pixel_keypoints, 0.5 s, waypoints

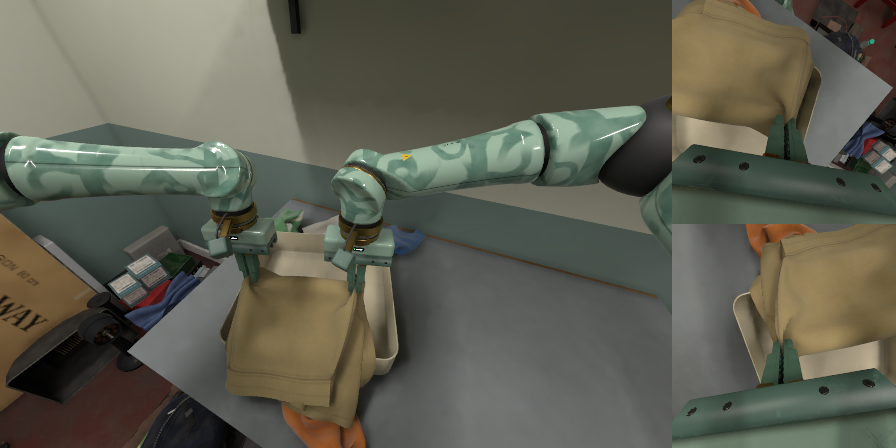R 37 117 432, -1 84 54, -99 -7 9, 3. L -167 100 445, -1 85 53, -99 -7 9, 4. Base. Head 0 40. Camera 556, 0 -77 -64

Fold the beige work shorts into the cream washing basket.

R521517599521588584513586582 L411504595419574580426574581 B500500500
